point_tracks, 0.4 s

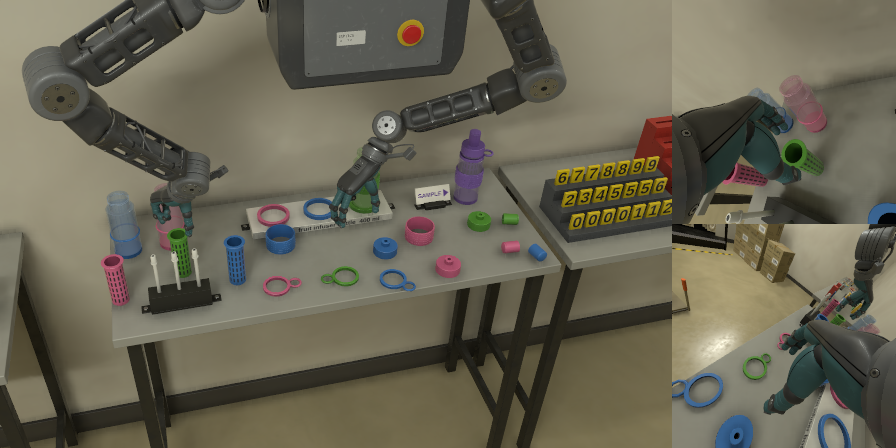R 52 -22 1755, 3 85 53, -84 31 -44, 86, tips 15 -4 124, 24 97 125, 6 98 125, -10 40 66. L -372 0 1706, -1 78 62, 77 40 -49, 66, tips 15 -6 125, 24 -87 126, 6 -87 125, -10 -40 66. Base. Camera 1213, 1 -79 -62
0: (356.0, 169.3, 1.691)
1: (375.0, 207.0, 1.779)
2: (338.3, 220.6, 1.731)
3: (0.015, -0.004, 0.124)
4: (0.024, 0.097, 0.125)
5: (0.006, 0.098, 0.125)
6: (-0.010, 0.040, 0.066)
10: (168.7, 180.8, 1.632)
11: (187.9, 230.5, 1.685)
12: (163.3, 215.8, 1.727)
13: (0.015, -0.006, 0.125)
14: (0.024, -0.087, 0.126)
15: (0.006, -0.087, 0.125)
16: (-0.010, -0.040, 0.066)
base: (0.000, 0.000, 0.000)

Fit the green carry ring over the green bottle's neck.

0: (350.2, 192.0, 1.684)
1: (364.3, 224.0, 1.786)
2: (336.5, 244.7, 1.721)
13: (0.015, -0.007, 0.125)
14: (0.024, -0.088, 0.126)
16: (-0.010, -0.040, 0.065)
